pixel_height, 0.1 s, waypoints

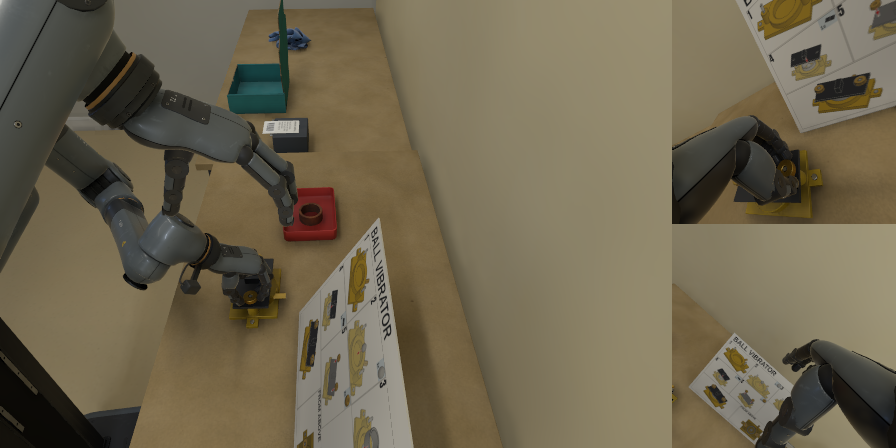R -116 305 370, 0 100 0, 99 0 13, 96, tips 17 -13 122, 29 106 123, 6 107 125, -18 107 121. L -175 712 566, 0 100 -2, -89 -1 -45, 23, tips 17 -27 124, 25 -66 125, 6 -67 125, -13 -40 66. Base. Camera 778, 0 68 74, 100 1 0

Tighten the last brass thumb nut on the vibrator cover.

R227198473500500500500t500500500 L248294066500501500484t500495499i500505499m500504499r500500499 B500500500
